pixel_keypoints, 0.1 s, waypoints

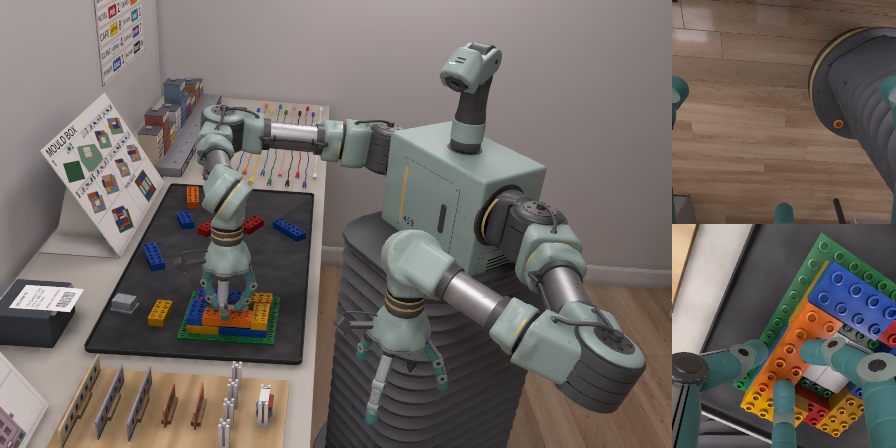R -216 165 1269, -8 91 42, 0 -42 91, 30, tips 0 -22 147, 20 11 147, -20 12 146. L 90 255 1031, -8 87 48, -55 -44 71, 142, tips 0 82 147, 71 -41 147, -71 -41 147. Base. Camera 843, 8 -87 -48

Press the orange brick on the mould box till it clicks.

R391553506390640510393624501t500503498i495497498m505497498 L564646500525691500587783500 B500501500
